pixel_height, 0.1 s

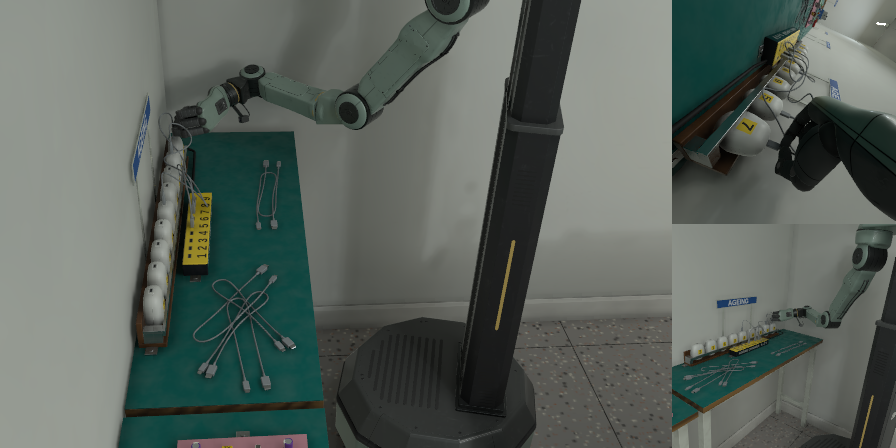R -397 985 1887, -96 27 -9, 8 -3 -100, 0, tips 21 48 129, 25 64 132, 8 54 76, -13 52 67. Base. Camera 1114, 2 56 83, 100 -4 0

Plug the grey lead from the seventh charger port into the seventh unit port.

R170127130500500499501t502506497i501494496m500500507r500497507 B500500500
